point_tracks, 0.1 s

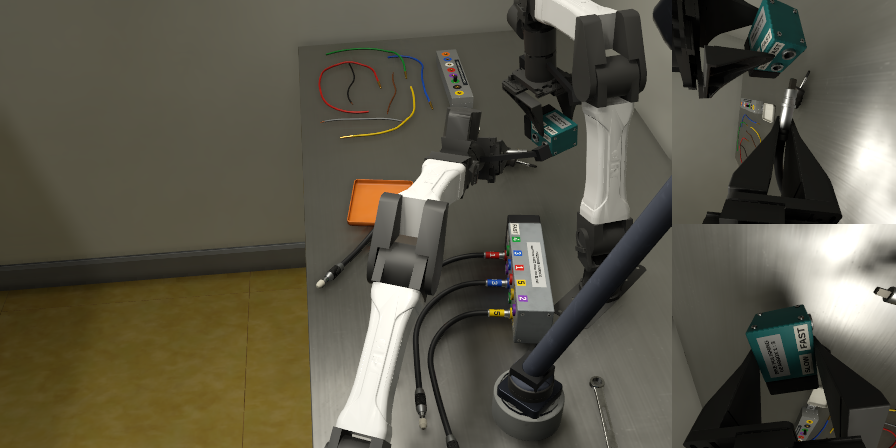R 417 -189 1518, 18 73 66, -89 40 -20, 60. L 313 -131 1474, 41 -21 89, 1 98 22, 11. Camera 969, -6 -78 -63
0: (554.1, 69.2, 1.439)
1: (571.9, 115.4, 1.526)
2: (536.6, 131.3, 1.511)
10: (489.3, 160.7, 1.367)
11: (504.5, 160.0, 1.477)
12: (505.0, 143.5, 1.470)

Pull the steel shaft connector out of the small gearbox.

0: (535.1, 65.5, 1.451)
1: (547.8, 111.5, 1.542)
2: (520.5, 126.9, 1.521)
10: (489.9, 166.3, 1.374)
11: (504.3, 168.4, 1.484)
12: (504.6, 157.3, 1.482)
